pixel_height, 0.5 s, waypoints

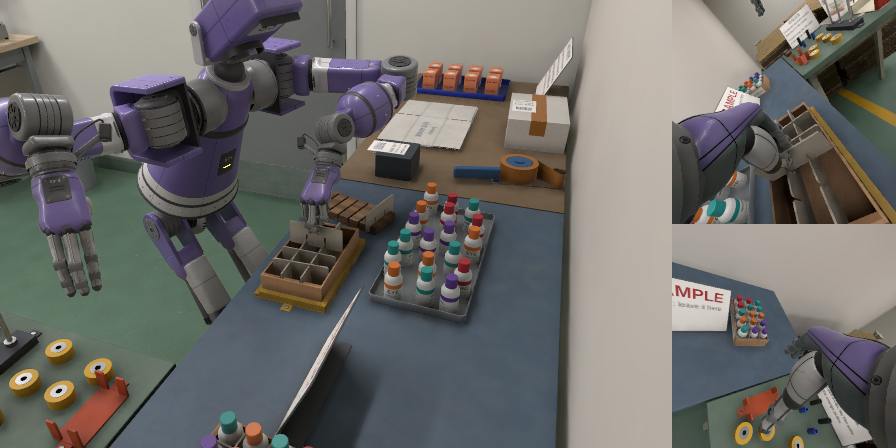R -379 467 647, 0 100 0, 40 0 -92, 96, tips 15 -12 123, 21 106 124, 4 106 125, -13 107 122. L -59 640 1008, 1 100 -9, 33 8 94, 0, tips 15 -40 124, 24 -52 125, 7 -53 125, -10 -43 56. Base. Camera 741, -1 53 85, 100 2 0

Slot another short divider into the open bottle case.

R089261274 L315234079501499500500t502484494i498509497m499508496r500501500 B500500500
